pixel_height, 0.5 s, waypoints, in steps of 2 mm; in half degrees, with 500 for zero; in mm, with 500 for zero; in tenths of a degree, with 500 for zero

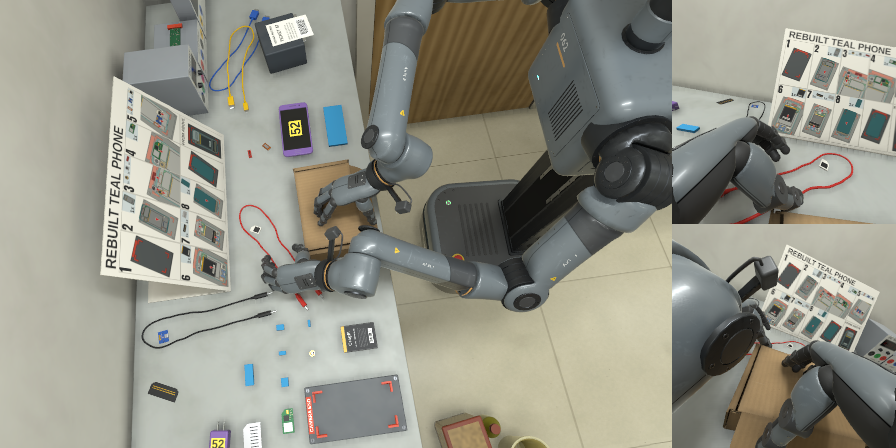R -9 859 324, -6 97 -23, -100 -4 7, 96, tips 17 -11 122, 29 103 124, 6 108 124, -18 109 120. L -153 886 247, -36 70 61, 87 2 50, 49, tips 17 -13 124, 26 -79 125, 6 -79 124, -15 -79 121. Base. Camera 1792, -4 94 34, 100 4 0

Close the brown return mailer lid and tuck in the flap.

R345218463500501497500t500500500i500500500m500495501r501489503 L281255452500500500499t500499499i500500500r500500500 B500500500
